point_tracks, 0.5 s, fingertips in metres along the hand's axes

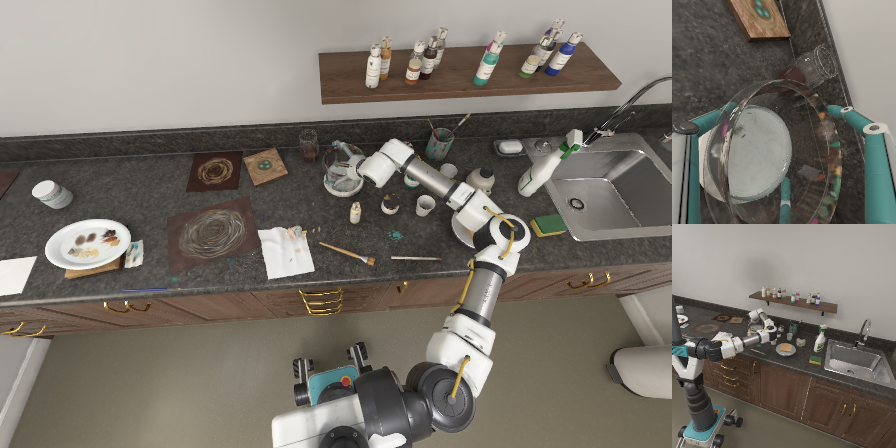R 17 -227 1032, -35 -26 90, 61 -79 1, 152, tips 0 -84 200, 66 40 201, -73 46 199. Base. Camera 1775, 0 -48 -88
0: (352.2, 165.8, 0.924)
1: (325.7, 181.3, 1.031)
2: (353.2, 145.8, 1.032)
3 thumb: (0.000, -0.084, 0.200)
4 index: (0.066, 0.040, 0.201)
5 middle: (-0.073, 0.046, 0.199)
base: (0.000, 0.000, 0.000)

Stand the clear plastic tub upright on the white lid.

0: (352.2, 166.0, 0.925)
1: (323.9, 184.0, 1.032)
2: (355.0, 143.7, 1.034)
3 thumb: (0.000, -0.096, 0.200)
4 index: (0.084, 0.048, 0.200)
5 middle: (-0.084, 0.049, 0.199)
